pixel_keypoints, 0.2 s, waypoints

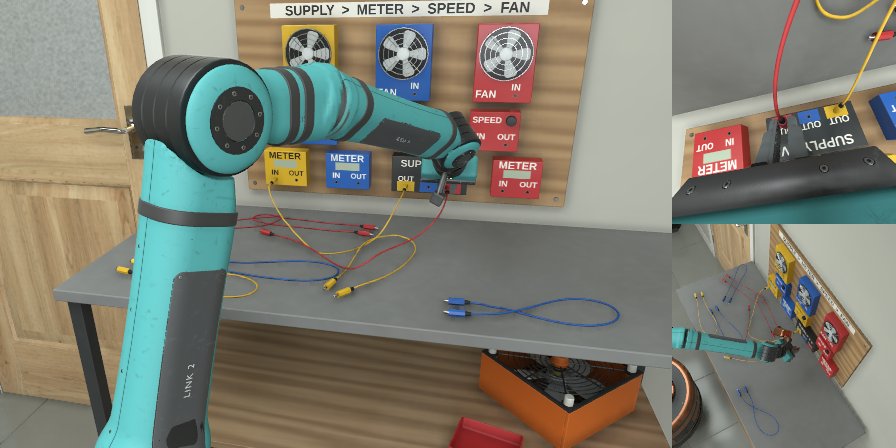R 249 -82 1208, 15 33 93, -98 -7 19, 11. Camera 499, -2 -93 -37

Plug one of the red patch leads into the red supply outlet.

R616417534619450531609449530
